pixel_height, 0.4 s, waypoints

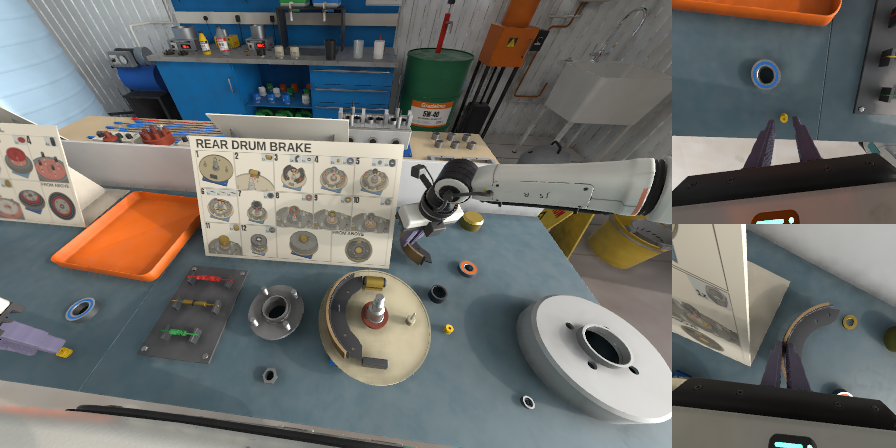R 197 486 390, -5 96 26, 98 0 21, 9. L -571 480 124, 0 100 0, 100 0 8, 32. Base. Head 6 47. Camera 536, 0 73 68, 100 0 0

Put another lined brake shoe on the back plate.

R411234088501556500491 L041345056 B500500500
